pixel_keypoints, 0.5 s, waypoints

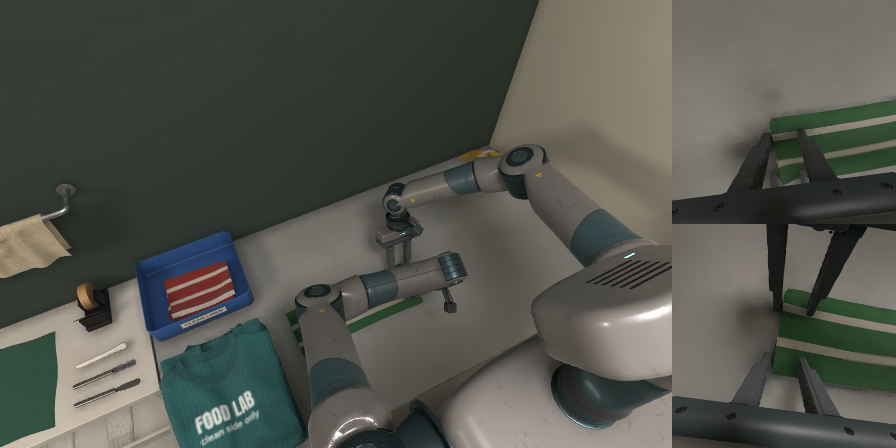R 200 140 1274, 11 82 57, -91 32 -28, 42. L 236 209 1219, -15 38 91, -91 31 -28, 43. Base. Camera 1119, -4 -61 -79

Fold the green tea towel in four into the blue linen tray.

R560521501567562499553570501 L589588501569606503581598500 B500500500
